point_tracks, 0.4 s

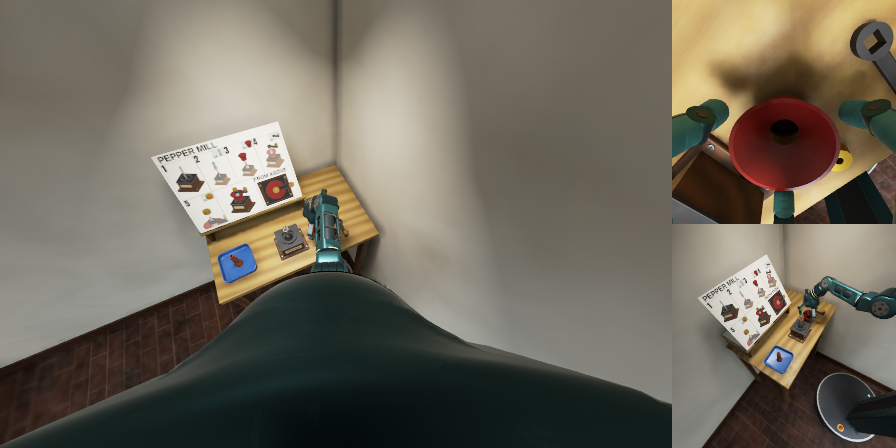R -77 8 945, 0 50 87, 65 66 -38, 94, tips 0 -55 152, 47 27 152, -48 28 152. Base. Camera 874, 0 -50 -87
0: (314.5, 209.1, 0.841)
1: (308.7, 216.1, 0.966)
2: (325.3, 233.9, 0.923)
3: (0.000, -0.055, 0.152)
4: (0.047, 0.027, 0.152)
5: (-0.048, 0.028, 0.152)
base: (0.000, 0.000, 0.000)

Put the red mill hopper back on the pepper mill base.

0: (315.1, 213.1, 0.865)
1: (309.3, 219.3, 0.991)
2: (325.6, 237.0, 0.947)
3: (0.000, -0.056, 0.152)
4: (0.048, 0.028, 0.152)
